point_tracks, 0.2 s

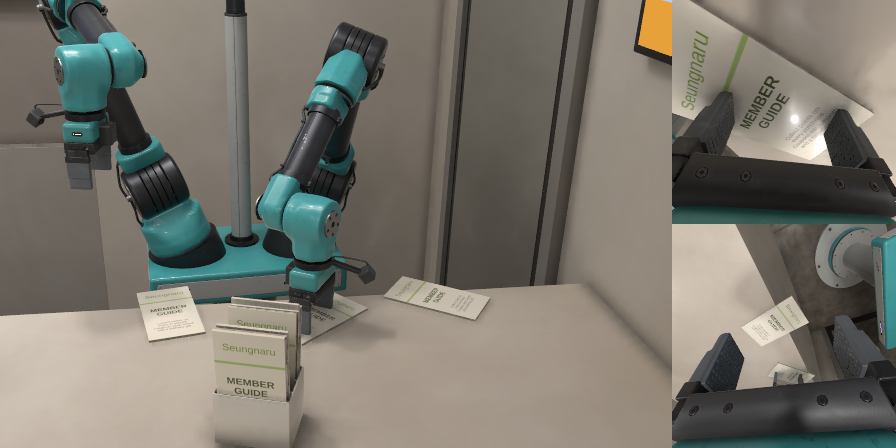R -445 -94 1411, -3 92 40, 5 -39 92, 94. L -44 165 1436, -3 92 39, -37 36 -86, 94. Camera 733, 2 -92 -39
0: (83.9, 107.0, 1.364)
1: (79.3, 182.4, 1.359)
2: (100.5, 161.4, 1.463)
10: (312.2, 253.7, 1.388)
11: (298.5, 326.8, 1.387)
12: (322.9, 298.7, 1.484)

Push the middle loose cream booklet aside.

10: (323.1, 250.7, 1.408)
11: (313.4, 323.4, 1.407)
12: (329.7, 293.7, 1.508)
